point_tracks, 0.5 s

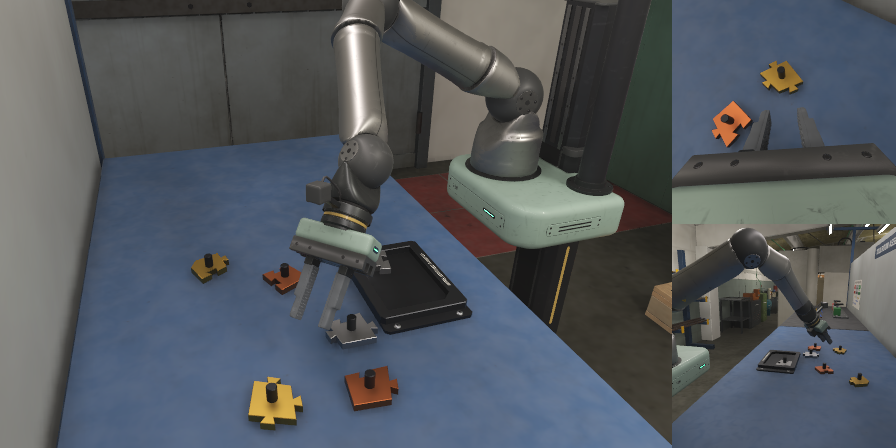R -32 121 711, -33 93 -17, -87 -23 43, 33. Base. Camera 517, 0 -88 -47
0: (340.7, 229.7, 0.732)
1: (328.6, 320.0, 0.700)
2: (294.3, 307.9, 0.723)
base: (0.000, 0.000, 0.000)

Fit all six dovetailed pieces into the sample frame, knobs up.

0: (322.6, 261.8, 0.685)
1: (304.8, 359.5, 0.651)
2: (269.8, 344.1, 0.676)
